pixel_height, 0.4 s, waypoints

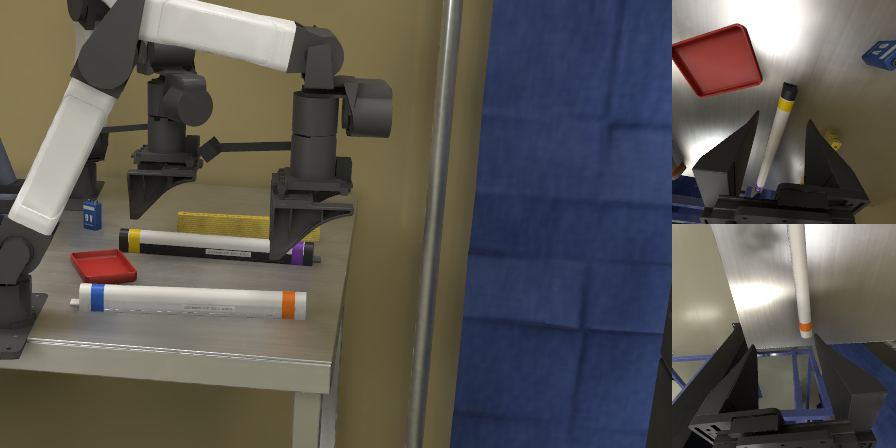R -54 431 1324, 0 100 0, -6 1 100, 75. L -277 476 1599, 2 100 -3, 0 3 100, 62. Camera 549, 2 29 96, 100 -6 0

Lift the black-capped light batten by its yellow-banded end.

L133209070500500500500
